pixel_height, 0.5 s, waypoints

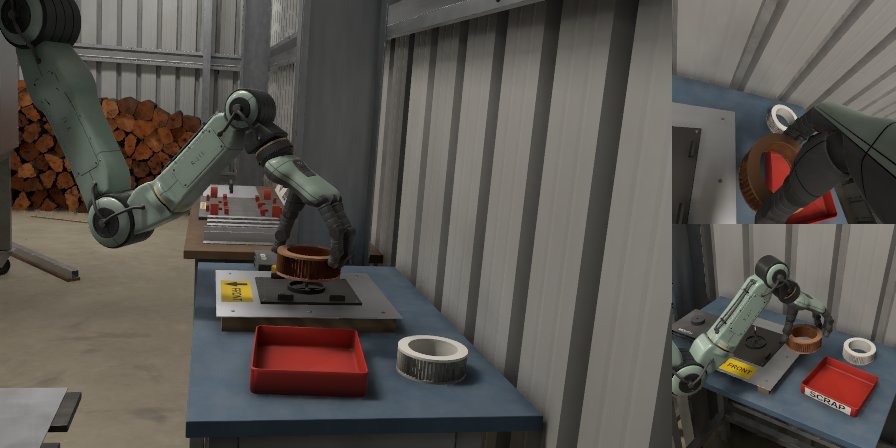R -26 270 1193, -1 100 1, 90 1 -43, 108, tips 19 -7 149, 28 120 151, 5 119 150, -16 117 146. Base. Camera 401, 1 18 98, 100 -7 0

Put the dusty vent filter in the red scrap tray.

R310274117499518499485t500515503i498490502m500496501r500500500 B500500500
